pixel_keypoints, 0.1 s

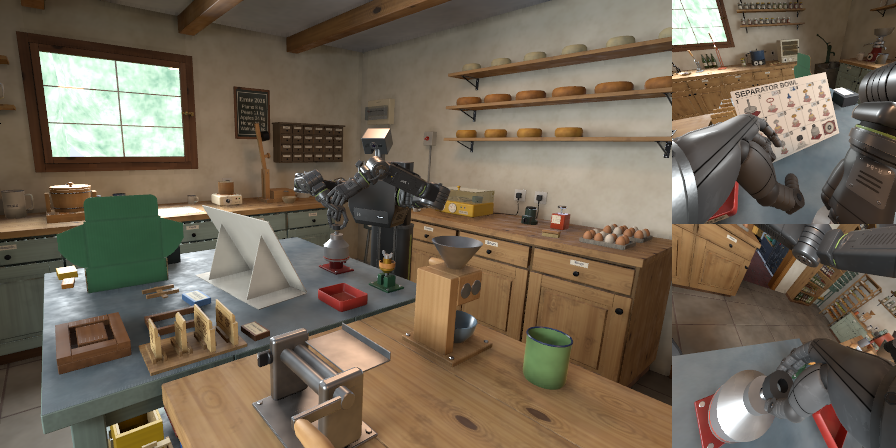R 5 7 1523, 0 98 21, 93 7 -35, 32, tips 13 16 104, 20 61 105, 6 61 105, -9 36 47, -18 35 42. L -3 -75 1408, -39 69 61, 78 -11 62, 25, tips 13 -13 90, 14 -66 91, 5 -37 62, -8 -34 55, -18 -33 50. Base. Camera 491, 2 -98 -20

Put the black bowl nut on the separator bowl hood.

R500458502496502500504504503t503529490i498485496m500486495r500499501l500500500 Lt500500500m500500499r500500500l500500500 B500500500
